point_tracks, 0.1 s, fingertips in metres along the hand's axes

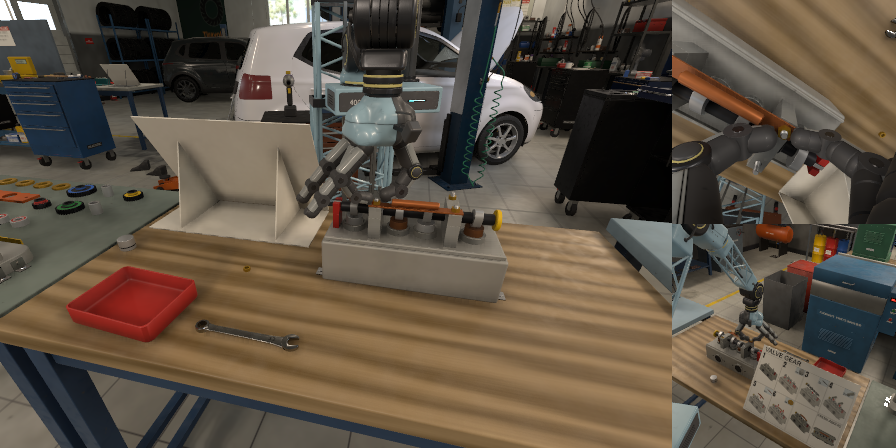R 71 -42 577, 1 89 46, -95 14 -27, 13, tips 0 -19 158, 30 124 157, 0 17 160, -30 124 157. Base. Camera 394, 0 -88 -47
0: (379.1, 130.6, 0.522)
1: (383.7, 198.4, 0.582)
2: (366.7, 200.7, 0.573)
3 thumb: (0.000, -0.019, 0.158)
4 index: (0.030, 0.124, 0.157)
5 middle: (0.000, 0.017, 0.160)
6 ring: (-0.030, 0.124, 0.157)
base: (0.000, 0.000, 0.000)

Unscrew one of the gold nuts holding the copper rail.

0: (378.8, 130.9, 0.521)
1: (383.4, 198.7, 0.581)
2: (366.3, 201.0, 0.573)
6 ring: (-0.030, 0.125, 0.158)
